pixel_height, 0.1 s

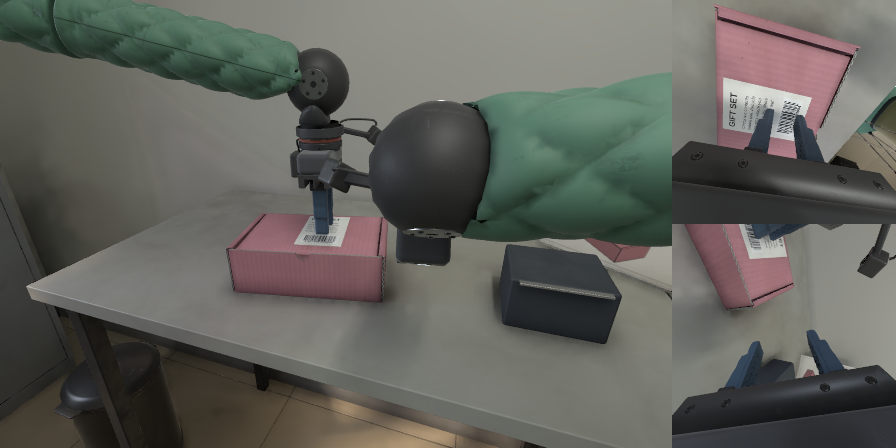R 97 168 399, 16 52 84, 10 -85 51, 60. L -25 216 523, 0 100 0, -16 0 -99, 28. Base. Camera 321, -1 39 92, 100 3 0

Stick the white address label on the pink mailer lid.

R417222151500500500500 L323229093500500500500 B500500499
